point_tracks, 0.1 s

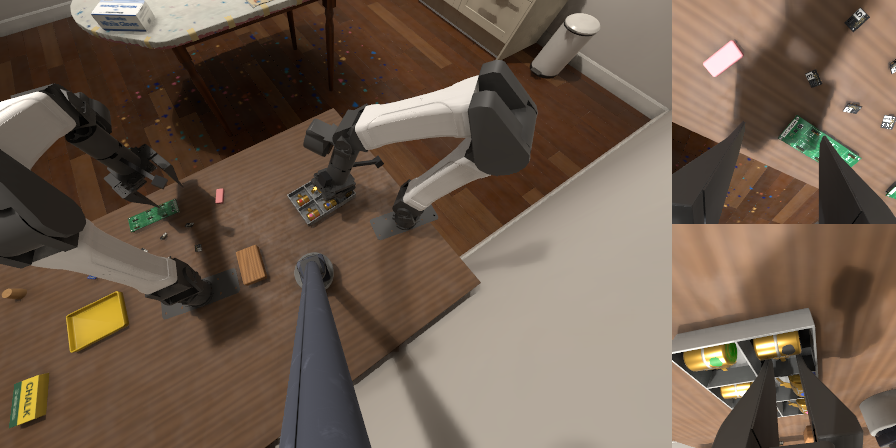R 12 -93 677, -26 51 82, 58 76 -29, 24. L -448 -79 596, 3 38 92, -61 74 -29, 75. Camera 619, 0 -36 -93
0: (351.4, 163.3, 0.578)
1: (334.6, 187.0, 0.683)
2: (343.1, 197.6, 0.670)
10: (126.5, 165.3, 0.485)
11: (151.5, 206.0, 0.582)
12: (181.0, 181.0, 0.610)

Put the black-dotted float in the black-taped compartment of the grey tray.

0: (351.7, 163.2, 0.577)
1: (334.9, 187.0, 0.682)
2: (343.4, 197.5, 0.669)
